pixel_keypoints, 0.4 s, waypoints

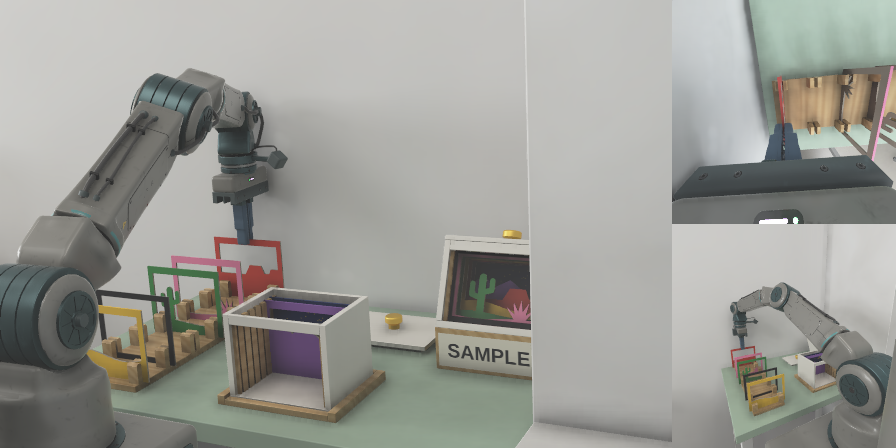R -162 23 1809, 7 97 23, -46 24 -85, 2. Base. Camera 1420, -7 -97 -23

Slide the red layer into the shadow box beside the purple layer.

R403373489411471488407474490 B500500500
